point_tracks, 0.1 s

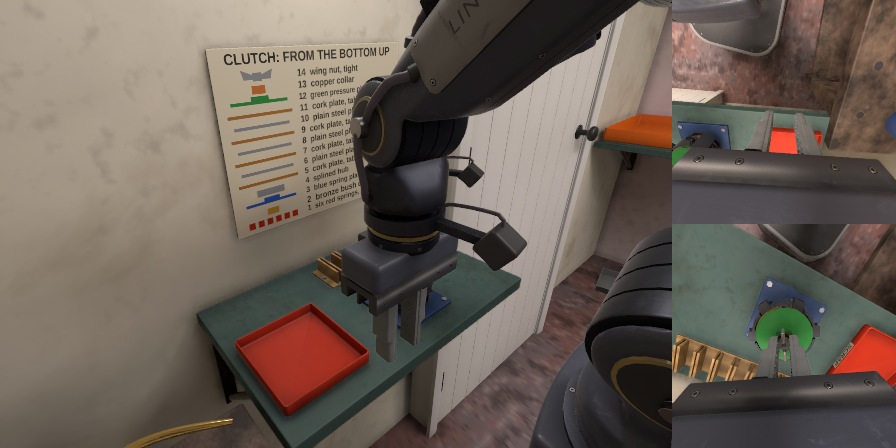R 116 48 603, 4 90 43, -36 42 -83, 12. L 65 120 382, 4 90 43, -78 30 -55, 26. Base. Camera 408, -4 -90 -43
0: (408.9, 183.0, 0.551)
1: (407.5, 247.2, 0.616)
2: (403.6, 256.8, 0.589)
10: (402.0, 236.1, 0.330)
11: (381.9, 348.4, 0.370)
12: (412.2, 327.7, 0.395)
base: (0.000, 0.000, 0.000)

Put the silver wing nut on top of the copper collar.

0: (409.2, 183.4, 0.551)
1: (408.4, 249.7, 0.610)
2: (403.7, 255.1, 0.595)
10: (402.1, 236.2, 0.330)
11: (381.7, 348.4, 0.370)
12: (412.0, 327.8, 0.395)
